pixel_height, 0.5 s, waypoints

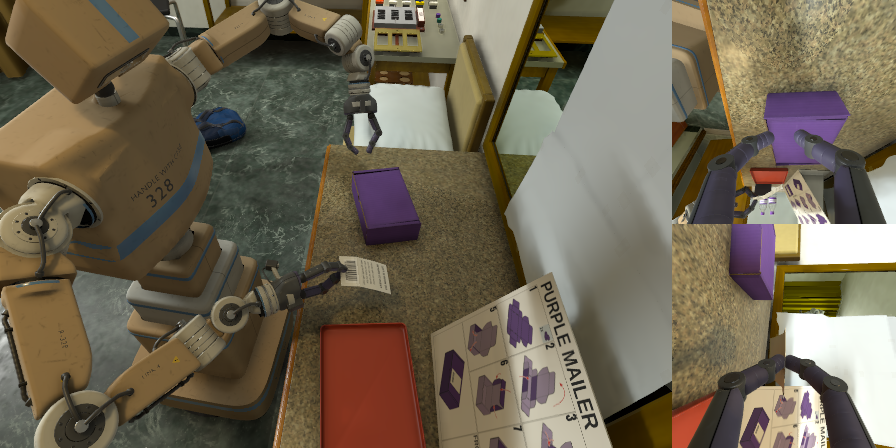R 8 652 446, 88 10 46, 10 -99 1, 0, tips 0 -6 145, 0 7 146. L 73 659 872, 7 87 -49, 99 0 15, 22, tips 0 20 146, 0 -19 146. Base. Camera 785, 0 75 66, 100 0 0

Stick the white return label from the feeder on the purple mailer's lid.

R357216131500493506500t500507496i500489495 L361148126500500500501t500501500i500499501 B500500500
